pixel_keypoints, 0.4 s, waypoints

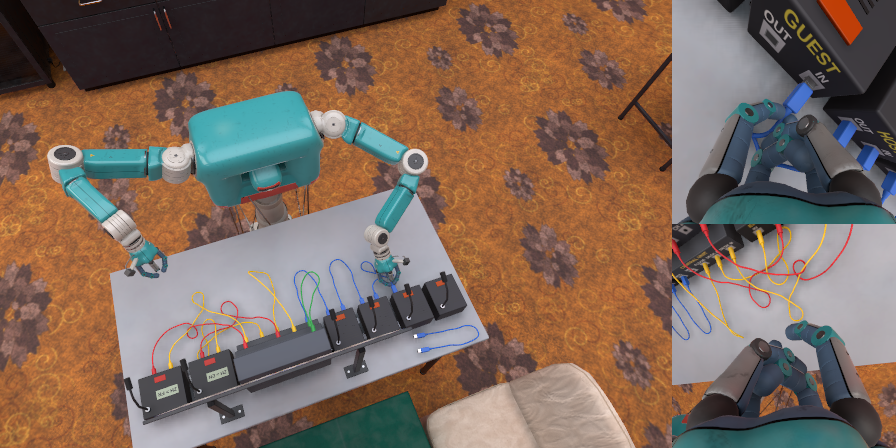R -557 152 1458, 28 69 67, -64 -39 67, 0, tips 0 18 95, 11 0 123, 0 -16 67, -12 0 123. L 207 220 1724, 30 84 46, 26 39 -88, 0, tips 0 -18 95, 8 0 121, 0 16 67, -7 0 121. Base. Camera 1659, 1 -47 -88

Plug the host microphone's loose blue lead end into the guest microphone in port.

R302533500326573498322567502t500505489i500500500m500499510r501500499 L546549499556591496553584502t500494489i490500494m500500509r509500495 B500500500
